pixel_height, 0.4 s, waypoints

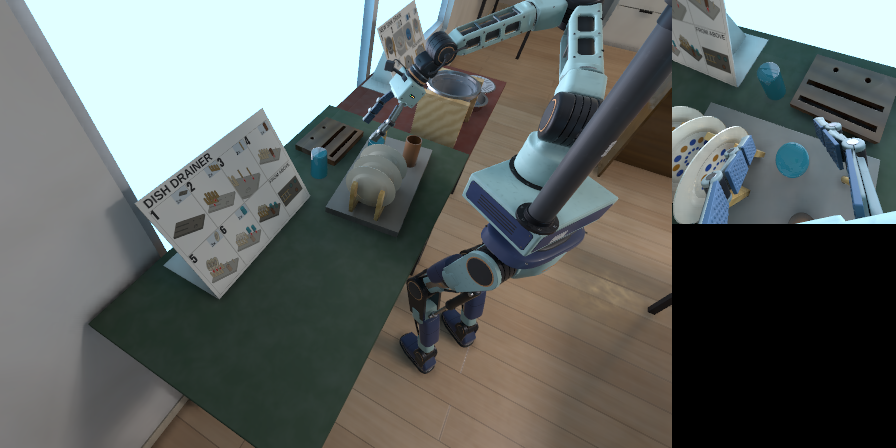R 142 630 924, -56 83 -9, -17 -1 99, 84. Base. Camera 796, 3 77 64, 100 -4 0

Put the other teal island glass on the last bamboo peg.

R341125178501502500500
